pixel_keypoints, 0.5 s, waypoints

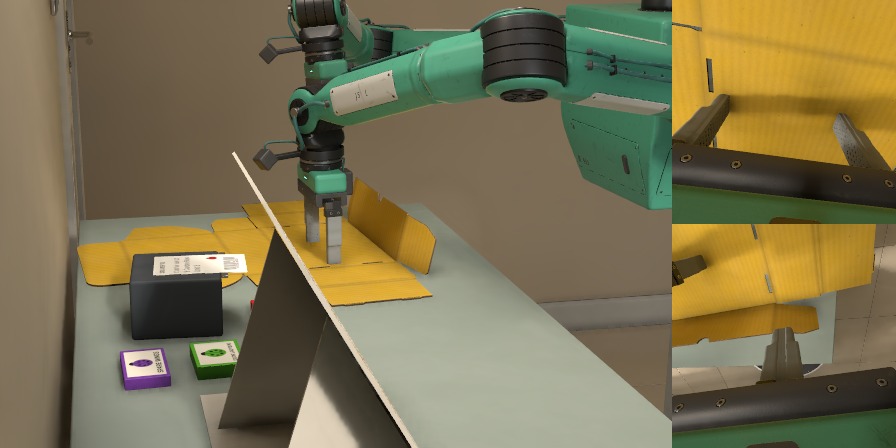R -5 -150 1858, 11 98 19, -26 -16 95, 0. L -20 31 1697, 2 96 27, -28 -26 93, 109. Base. Camera 495, 0 -96 -26

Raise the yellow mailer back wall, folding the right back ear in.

R440275490457385479447379505 L484429502477527503500563501 B500500500
